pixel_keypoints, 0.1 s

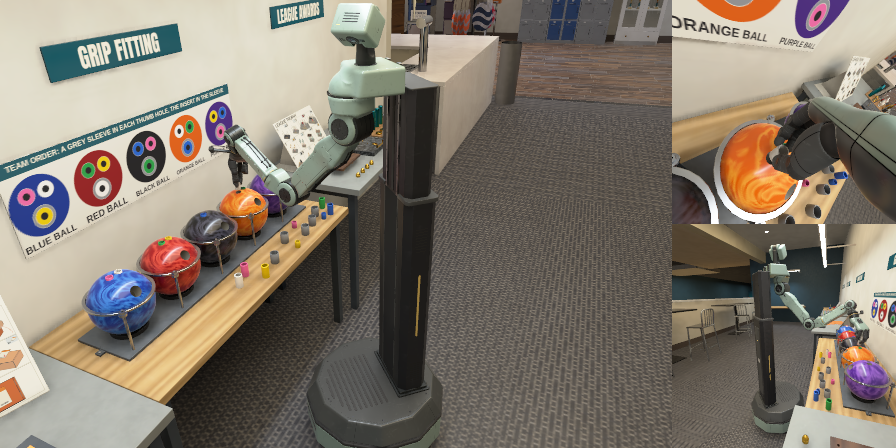R -431 -182 2128, -1 92 38, -8 -38 92, 15, tips 20 41 148, 31 73 150, 8 75 149, -14 52 68. Base. Camera 1100, -4 -88 -48

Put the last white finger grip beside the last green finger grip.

R399398500401438503401437497t501512496i499494498m500494498r500499500 B500500500
